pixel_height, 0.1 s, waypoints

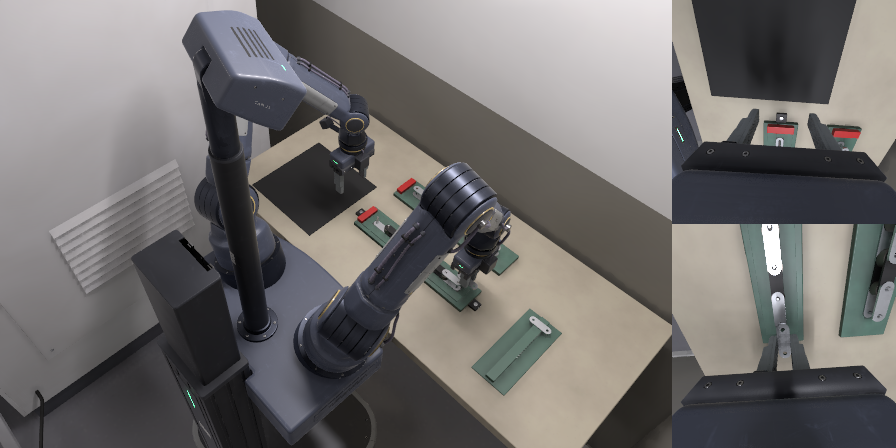R 320 1157 760, 0 100 0, 73 0 68, 17. L 53 1131 1041, 1 100 0, 74 -1 68, 70. Base. Camera 1225, 1 78 62, 100 -1 0

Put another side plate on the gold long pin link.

R432246084501499500483 L328164086499499501500 B500500500
